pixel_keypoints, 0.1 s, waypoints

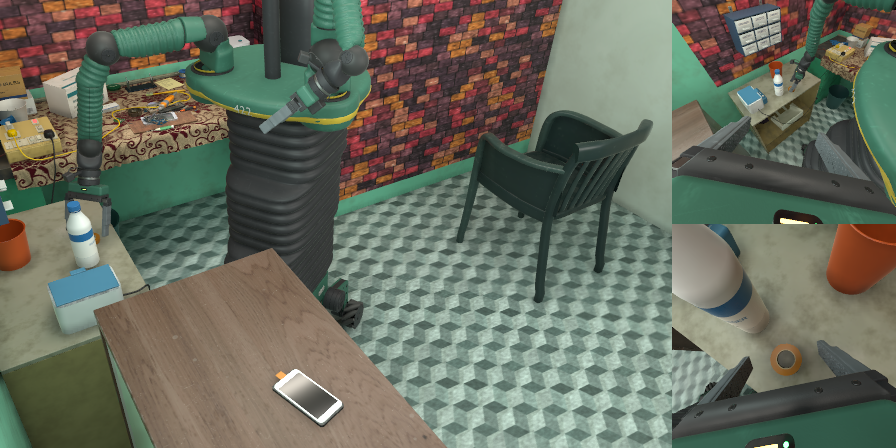R -773 17 1936, -11 97 21, -98 -15 16, 110. L -157 -261 1587, -76 48 43, 27 -38 89, 110. Base. Camera 1212, 3 -81 -58

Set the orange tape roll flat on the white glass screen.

R254461508272522508235513508 L473306500 B500500500
